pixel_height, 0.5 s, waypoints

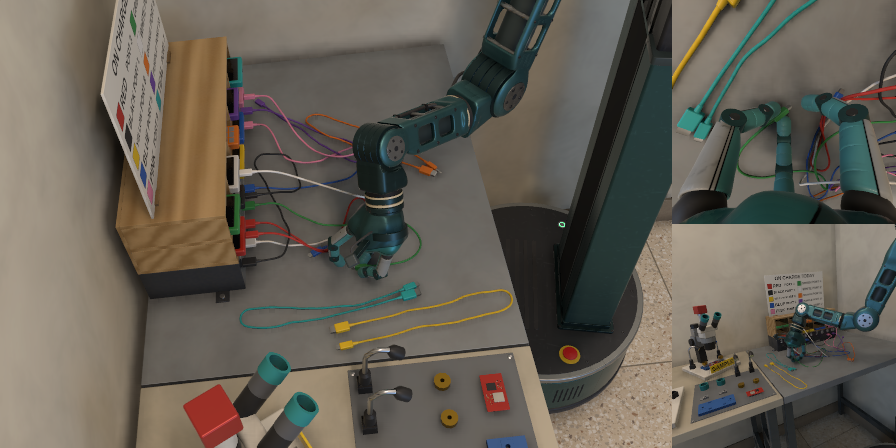R -23 1038 737, -30 95 5, -44 -19 88, 22, tips 0 -14 153, 28 16 153, -10 6 153. Base. Camera 1058, -5 78 62, 100 6 0

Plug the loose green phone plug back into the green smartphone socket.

R359262019500500500497t500501500i500500500m504497499 B500500500
